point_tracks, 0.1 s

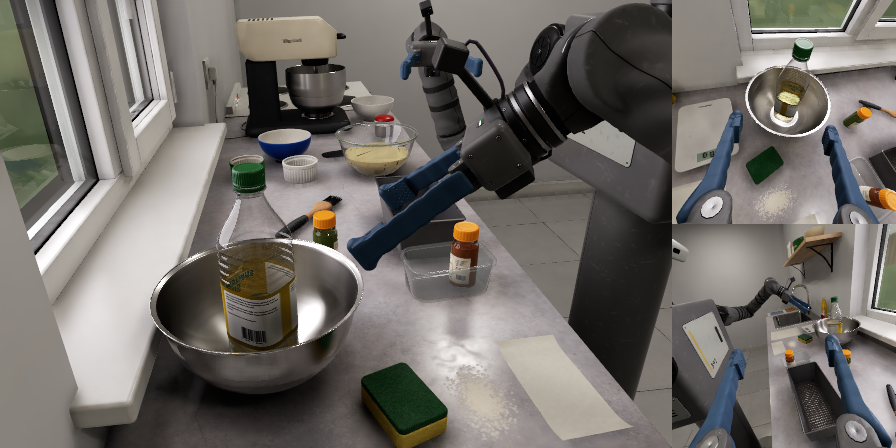R 203 -300 1008, -4 50 -87, -100 2 6, 124. L 47 -3 546, -72 50 48, 28 -42 86, 124. Camera 474, -3 -90 -43
0: (432.6, 54.3, 1.113)
1: (477.9, 66.2, 1.004)
2: (402.7, 69.1, 1.013)
10: (477.2, 155.0, 0.488)
11: (392.8, 194.3, 0.608)
12: (363.8, 252.4, 0.484)

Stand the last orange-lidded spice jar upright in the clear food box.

0: (432.5, 54.3, 1.113)
1: (477.8, 66.3, 1.004)
2: (402.6, 69.1, 1.013)
10: (489.9, 152.1, 0.480)
11: (402.9, 193.0, 0.601)
12: (375.7, 252.0, 0.477)
